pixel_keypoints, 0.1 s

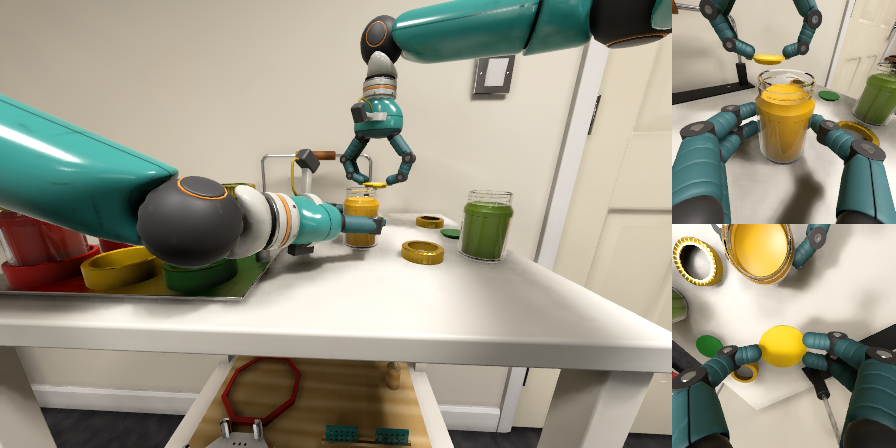R 76 -77 437, 0 97 25, -85 -14 51, 40, tips 0 -31 130, 12 26 131, -12 26 131. L 36 -8 362, 64 -3 76, 76 17 -63, 54, tips 0 36 145, 12 -35 146, -12 -35 146. Base. Camera 926, 0 -97 -25

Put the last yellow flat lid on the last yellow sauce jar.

R529314392540427430514426369t500504499i500496499m500497499 L465493500537495514507487488t500492499i500506499m500507499 B500500500
